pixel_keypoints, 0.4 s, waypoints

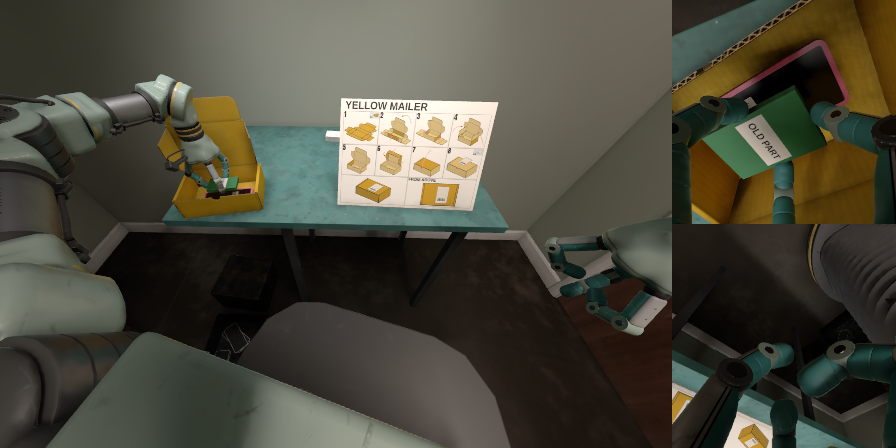R 363 102 347, -13 60 79, -97 10 -23, 9, tips 0 0 147, 16 10 109, -16 10 108. L -366 -126 684, 0 66 75, -99 12 -10, 56, tips 0 31 146, 33 -20 146, -33 -19 146. Base. Head 17 49. Camera 504, 0 -66 -75

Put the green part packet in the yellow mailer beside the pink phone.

R832538499740594501724600498t500499500i499500501m500500500 L369404553375454548395451546t500498500i486502497m514502497 B500500500
